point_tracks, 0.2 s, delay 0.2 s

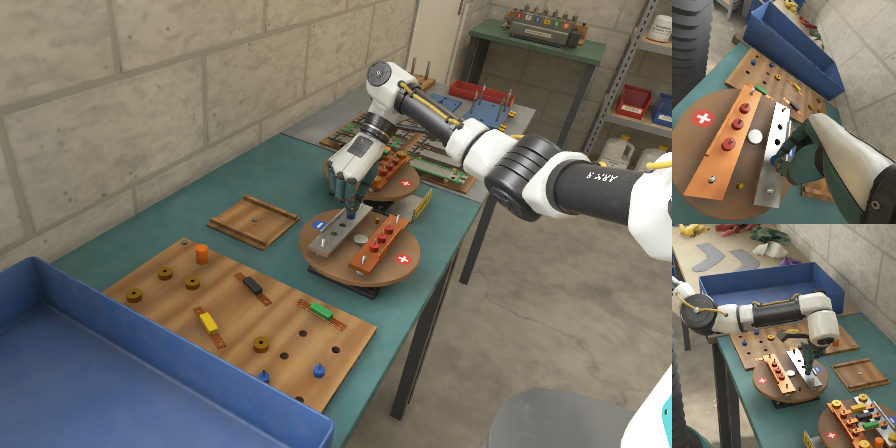R 30 -31 954, -13 82 56, -65 36 -67, 0, tips 15 37 124, 17 51 125, 6 44 66, -10 41 60, -21 40 54. Base. Camera 598, 12 -82 -56
0: (360.3, 150.6, 0.886)
1: (353.7, 205.2, 0.961)
2: (347.2, 208.7, 0.947)
3: (0.015, 0.037, 0.124)
4: (0.017, 0.051, 0.125)
5: (0.006, 0.044, 0.066)
6: (-0.010, 0.041, 0.060)
7: (-0.021, 0.040, 0.054)
base: (0.000, 0.000, 0.000)

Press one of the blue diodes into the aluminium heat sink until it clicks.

0: (359.8, 160.1, 0.896)
1: (353.9, 213.6, 0.970)
2: (347.4, 217.3, 0.957)
3: (0.015, 0.041, 0.123)
4: (0.017, 0.047, 0.124)
